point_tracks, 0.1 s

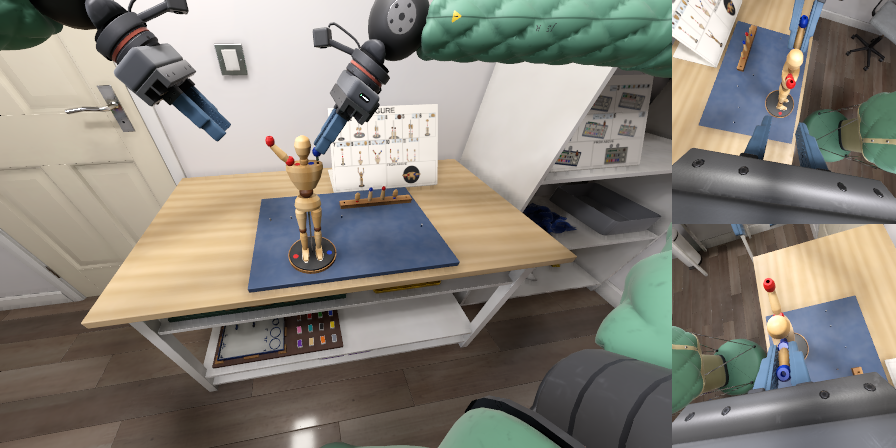R -27 -151 437, -57 68 46, -15 -64 75, 15. L -197 -163 391, 57 56 60, 16 64 -75, 35. Camera 487, 0 -76 -65
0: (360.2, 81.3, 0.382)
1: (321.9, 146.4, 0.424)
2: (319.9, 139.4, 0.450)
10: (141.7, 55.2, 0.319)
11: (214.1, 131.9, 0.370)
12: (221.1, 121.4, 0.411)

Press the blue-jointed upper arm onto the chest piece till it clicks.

0: (360.2, 83.0, 0.383)
1: (321.6, 146.2, 0.431)
2: (320.4, 142.2, 0.446)
10: (141.8, 55.3, 0.319)
11: (214.0, 131.9, 0.371)
12: (221.1, 121.4, 0.412)
